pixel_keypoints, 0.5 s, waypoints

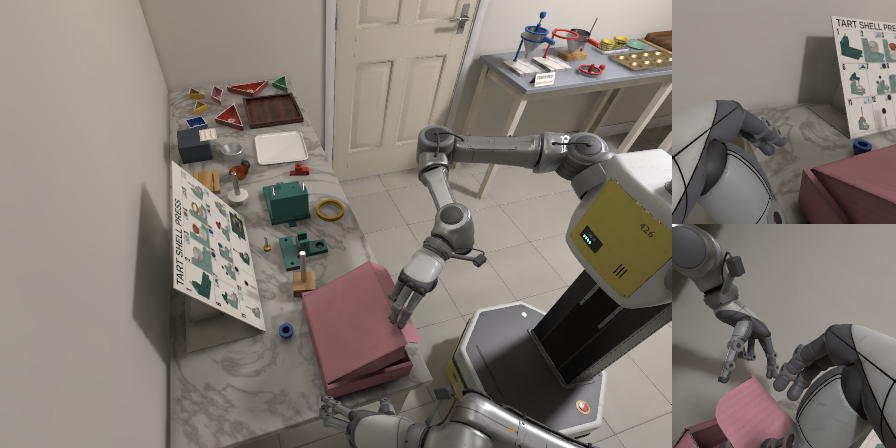R 148 198 806, -35 87 35, -54 12 -83, 46, tips 13 19 134, 26 81 135, 7 82 135, -11 43 71. L 40 356 743, -24 6 97, 97 1 24, 104, tips 9 10 133, 26 -112 135, 7 -113 136, -11 -44 71. Base. Camera 1680, 3 -69 -73

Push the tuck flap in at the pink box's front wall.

R591566501571628497561641504t500501500i500501500m500500500r500500499 L513770597531745573476734598t500499500i500500500m500501500r500500500 B500500500
